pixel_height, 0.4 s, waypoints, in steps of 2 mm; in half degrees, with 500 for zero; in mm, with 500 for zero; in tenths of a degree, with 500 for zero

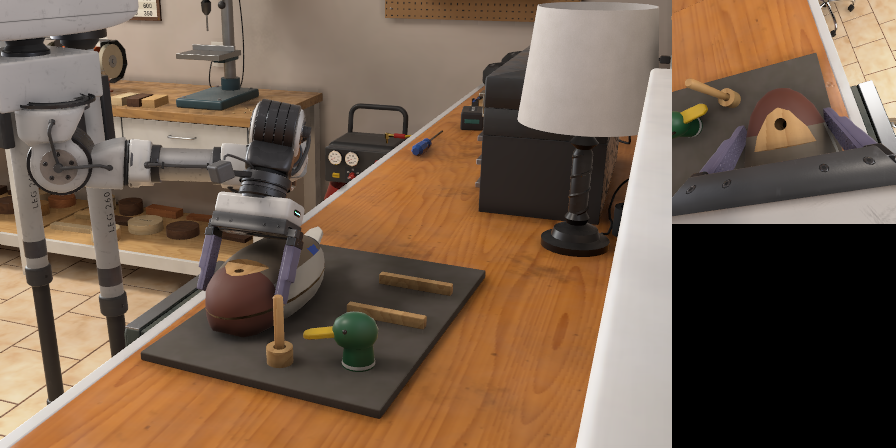R -125 425 966, -20 85 -48, -91 3 42, 105. Base. Camera 1508, 0 33 94, 100 1 0

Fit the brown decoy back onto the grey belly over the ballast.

R242289540501500503505 B500500500
